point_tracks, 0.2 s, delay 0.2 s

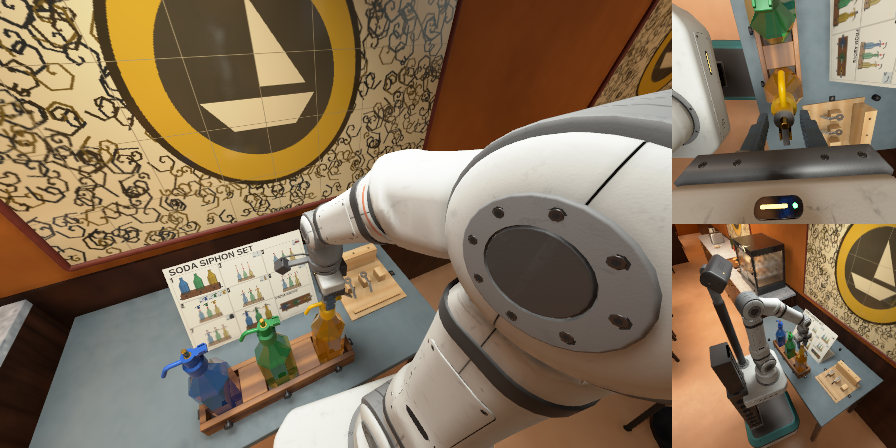R -23 174 596, 0 75 66, -37 -61 70, 42. Base. Camera 1578, 0 -76 -65
0: (324.0, 263.0, 0.518)
1: (329.8, 306.2, 0.575)
2: (321.1, 285.2, 0.618)
base: (0.000, 0.000, 0.000)

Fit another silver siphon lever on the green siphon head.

0: (323.8, 259.0, 0.509)
1: (330.0, 303.9, 0.565)
2: (320.6, 281.5, 0.611)
